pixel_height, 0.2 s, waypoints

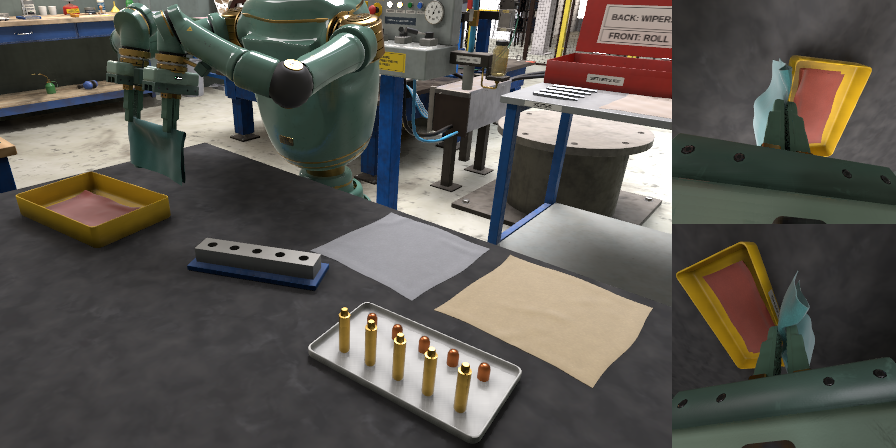R -485 296 1199, -14 97 -19, 61 24 76, 8. L -369 296 1104, -13 97 -19, -61 -23 -76, 2. Base. Camera 486, 0 44 90, 100 0 0

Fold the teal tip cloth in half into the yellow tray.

R115119190493497505496 L153129190493497506498 B500500500
